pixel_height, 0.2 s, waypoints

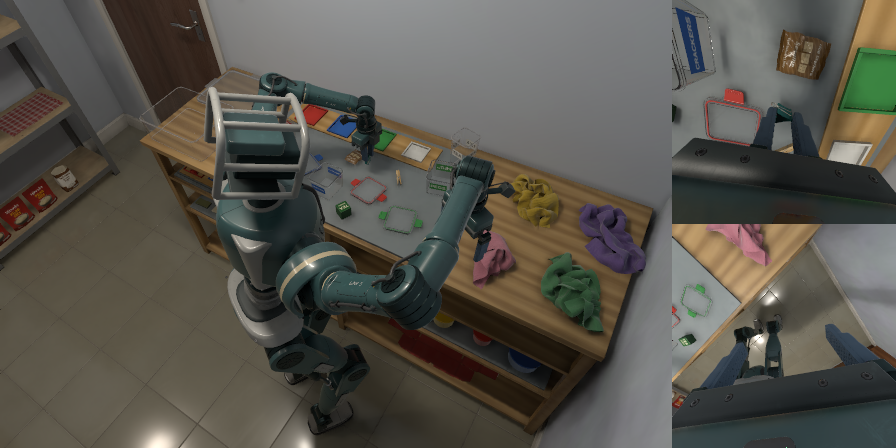R 213 886 649, 0 100 0, 47 0 -88, 110. L 14 1172 1245, 0 100 0, 66 0 75, 23. Base. Camera 1254, -7 78 62, 100 9 0

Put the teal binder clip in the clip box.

R460237368 L348138131500469500498 B500500500
